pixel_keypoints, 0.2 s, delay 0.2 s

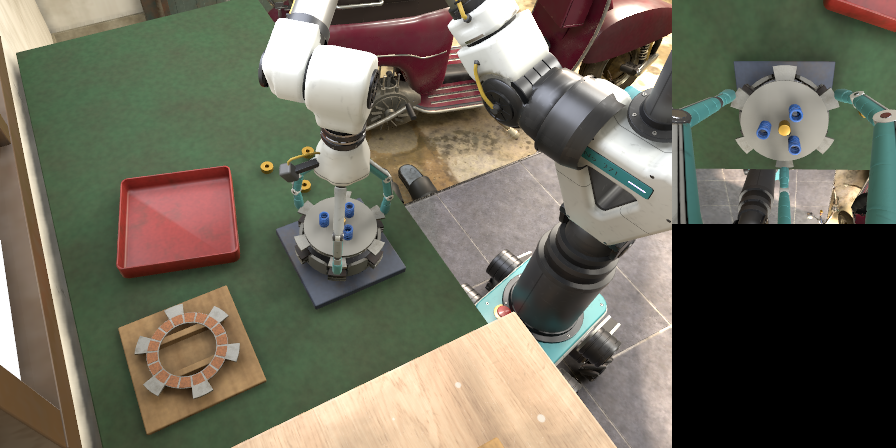R 7 4 873, -1 59 80, 7 -80 59, 150, tips 0 -80 200, 71 41 200, -71 41 200. Camera 787, 2 -59 -81

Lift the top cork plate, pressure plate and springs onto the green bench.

R501385457497526466503411459t500521503i472483503m527484503
